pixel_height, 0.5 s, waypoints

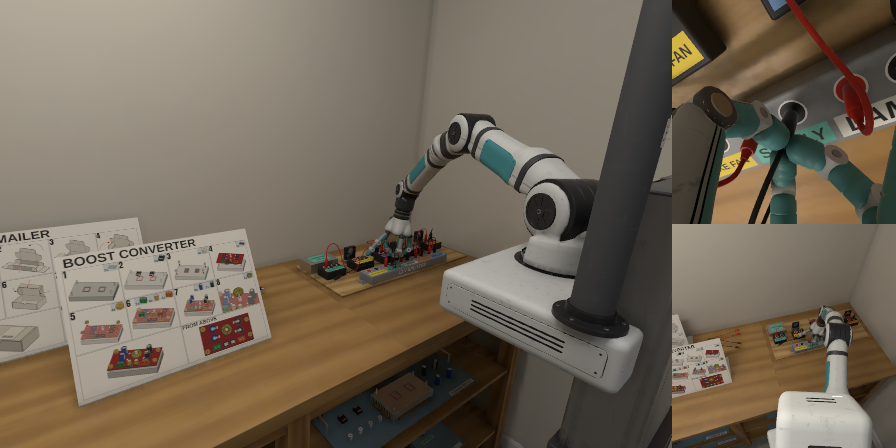R 235 497 1300, -14 99 -5, 67 6 -74, 3, tips 0 -8 133, 104 -34 137, 6 7 131, -7 9 133, -104 -34 137. Base. Camera 570, 1 28 96, 100 -4 0

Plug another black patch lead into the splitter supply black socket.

R391260053500500500497t500511491i494502504m493493494r508490491l506502504 B500500500
